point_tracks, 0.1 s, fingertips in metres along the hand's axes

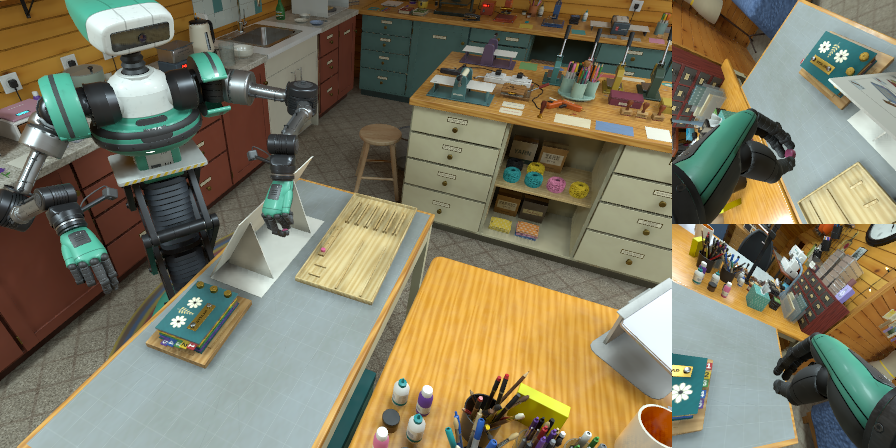R -502 135 957, 14 89 43, 64 25 -72, 4, tips 15 37 124, 23 56 126, 6 56 126, -10 40 66, -21 39 60. L -135 12 1142, 27 70 66, 44 -70 56, 5, tips 15 -36 124, 25 -58 126, 6 -54 125, -10 -42 56, -22 -41 51. Base. Camera 977, 1 -79 -61
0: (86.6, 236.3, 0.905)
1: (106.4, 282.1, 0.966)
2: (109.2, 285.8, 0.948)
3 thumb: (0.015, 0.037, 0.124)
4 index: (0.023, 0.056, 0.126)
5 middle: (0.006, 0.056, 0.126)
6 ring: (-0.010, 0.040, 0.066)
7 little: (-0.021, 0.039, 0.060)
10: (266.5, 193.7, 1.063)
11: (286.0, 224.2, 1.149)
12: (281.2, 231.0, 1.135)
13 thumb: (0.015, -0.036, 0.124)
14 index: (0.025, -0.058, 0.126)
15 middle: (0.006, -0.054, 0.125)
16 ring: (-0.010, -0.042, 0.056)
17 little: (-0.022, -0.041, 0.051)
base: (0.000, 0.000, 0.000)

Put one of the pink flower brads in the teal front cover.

0: (86.5, 236.5, 0.905)
1: (106.4, 282.2, 0.966)
2: (109.2, 286.0, 0.949)
3 thumb: (0.015, 0.037, 0.125)
4 index: (0.023, 0.055, 0.125)
5 middle: (0.006, 0.055, 0.126)
6 ring: (-0.010, 0.041, 0.066)
10: (247.8, 198.6, 1.029)
11: (268.0, 231.6, 1.111)
12: (264.5, 237.2, 1.099)
13 thumb: (0.017, -0.050, 0.119)
14 index: (0.022, -0.049, 0.123)
15 middle: (0.006, -0.049, 0.122)
17 little: (-0.021, -0.041, 0.051)
